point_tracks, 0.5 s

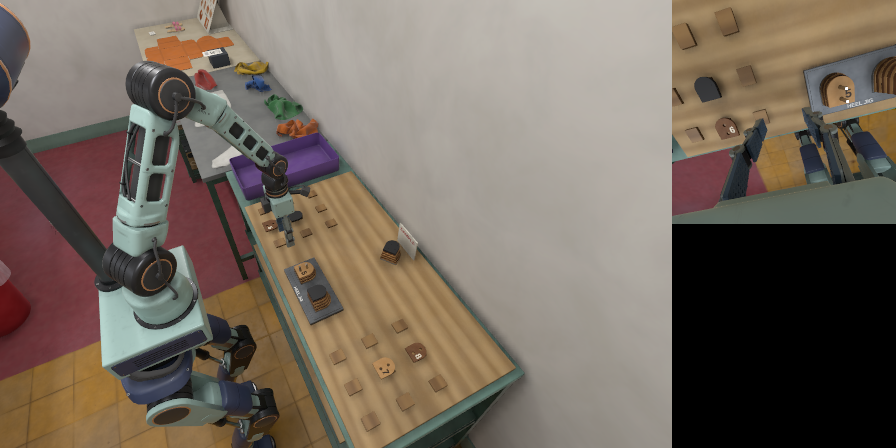R -162 31 1180, 4 69 72, 44 64 -63, 65. Base. Camera 995, -3 -68 -73
0: (279.3, 205.7, 1.093)
1: (280.3, 224.2, 1.207)
2: (289.6, 241.4, 1.154)
base: (0.000, 0.000, 0.000)

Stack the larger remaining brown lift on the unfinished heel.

0: (263.6, 186.1, 1.172)
1: (265.7, 205.0, 1.286)
2: (273.9, 220.4, 1.233)
